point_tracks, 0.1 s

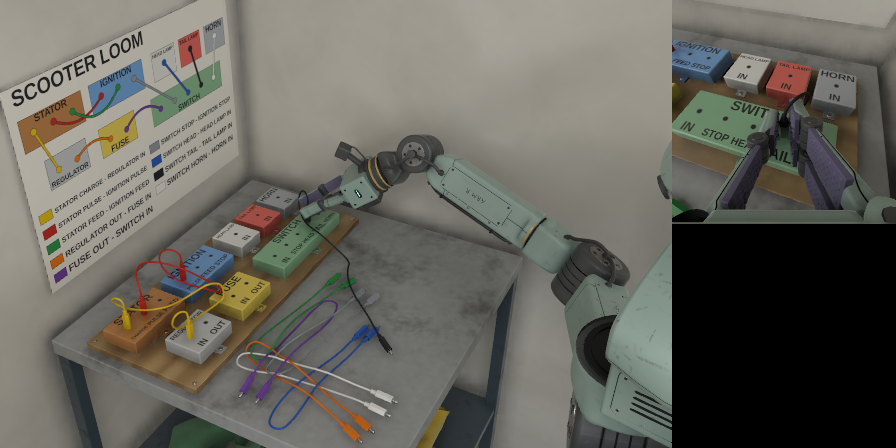R -48 -32 1516, -80 38 46, 21 -55 81, 11. Base. Camera 892, -1 -83 -56
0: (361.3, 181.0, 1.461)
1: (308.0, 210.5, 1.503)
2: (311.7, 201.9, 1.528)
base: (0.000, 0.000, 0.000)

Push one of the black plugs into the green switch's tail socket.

0: (361.2, 182.8, 1.464)
1: (309.3, 211.6, 1.512)
2: (311.8, 206.0, 1.528)
